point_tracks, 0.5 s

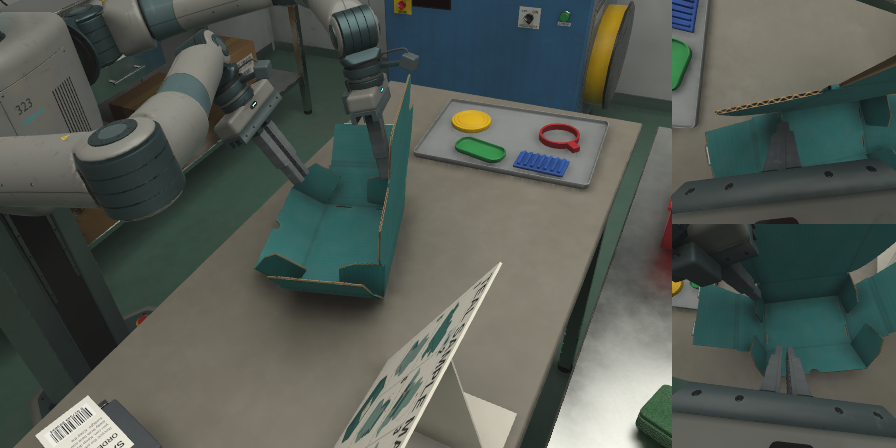R -69 -91 1090, 57 69 45, -41 71 -57, 8. L 93 -98 1111, 24 87 44, -24 49 -84, 0. Base. Camera 1580, -10 -77 -64
0: (255.4, 122.2, 1.036)
1: (300.4, 167.8, 1.098)
2: (293.4, 178.1, 1.081)
10: (371.3, 108.5, 1.058)
11: (384.2, 172.4, 1.103)
12: (386.1, 167.9, 1.120)
base: (0.000, 0.000, 0.000)

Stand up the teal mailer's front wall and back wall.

0: (258.1, 146.1, 0.936)
1: (296.8, 204.6, 1.000)
2: (265.7, 215.2, 0.997)
10: (369.9, 111.7, 1.064)
11: (382.6, 175.2, 1.109)
12: (384.5, 170.6, 1.125)
